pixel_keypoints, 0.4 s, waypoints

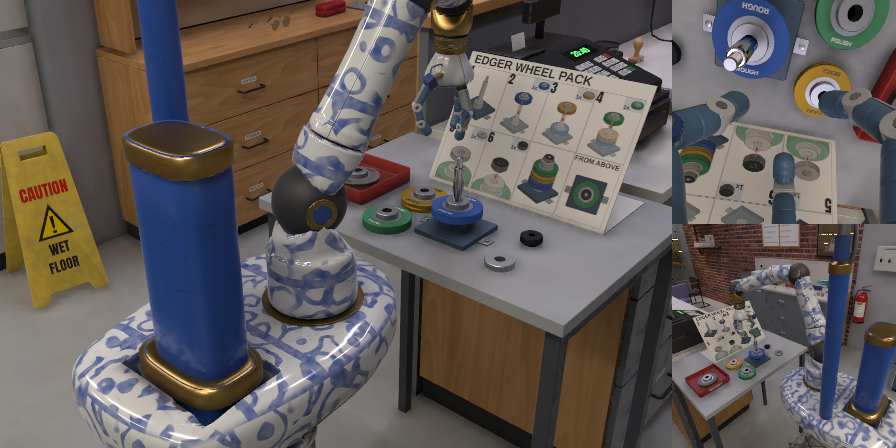R 214 -186 1514, 2 89 45, -50 -38 78, 57, tips 0 -36 146, 32 18 146, -31 18 146. Base. Camera 726, -2 -89 -45

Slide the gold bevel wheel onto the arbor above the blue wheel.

R592299564601392565580376560t500501500i500500500m500500500 B500500500
